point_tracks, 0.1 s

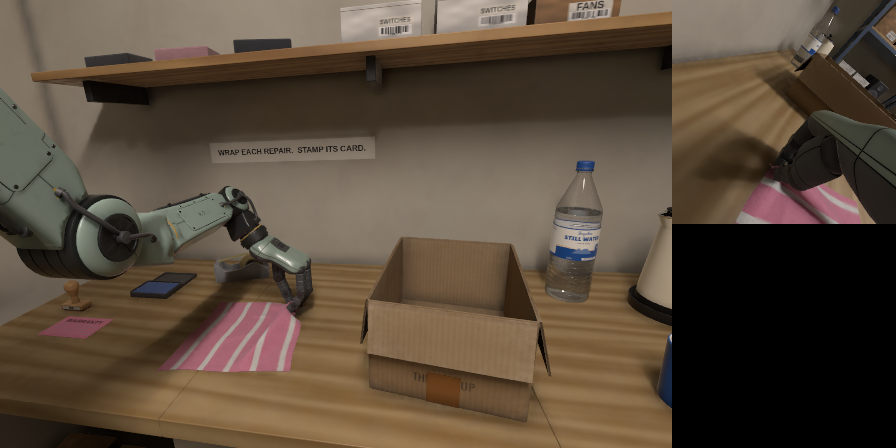R -100 177 808, 5 96 28, 99 0 -17, 0, tips 19 48 149, 25 65 151, 5 61 150, -16 59 146. Camera 417, -5 -96 -28
0: (288.4, 250.4, 0.775)
1: (288.6, 298.1, 0.810)
2: (296.8, 298.4, 0.807)
3: (0.019, 0.048, 0.149)
4: (0.025, 0.065, 0.151)
5: (0.005, 0.061, 0.150)
6: (-0.016, 0.059, 0.146)

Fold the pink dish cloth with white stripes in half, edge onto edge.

0: (283.2, 241.7, 0.771)
1: (283.9, 290.1, 0.805)
2: (292.1, 290.3, 0.802)
3: (0.024, 0.085, 0.132)
4: (0.026, 0.044, 0.141)
5: (0.006, 0.050, 0.144)
